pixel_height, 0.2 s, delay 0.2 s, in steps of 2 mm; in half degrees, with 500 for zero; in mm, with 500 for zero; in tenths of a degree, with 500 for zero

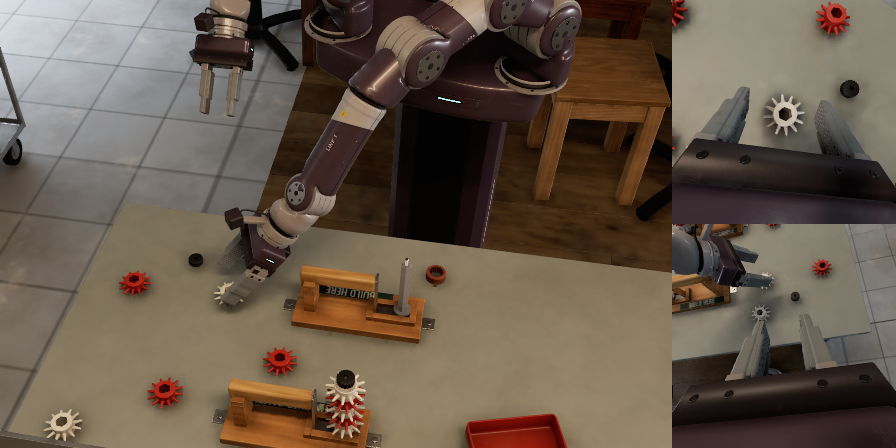R -202 898 1185, -11 72 -68, -99 0 17, 36. L -178 1083 950, -64 76 -13, -18 1 98, 76. Base. Camera 2001, 0 71 71, 100 -1 0

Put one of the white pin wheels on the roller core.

R217107552500500500500 L226287444500501501500 B500500500
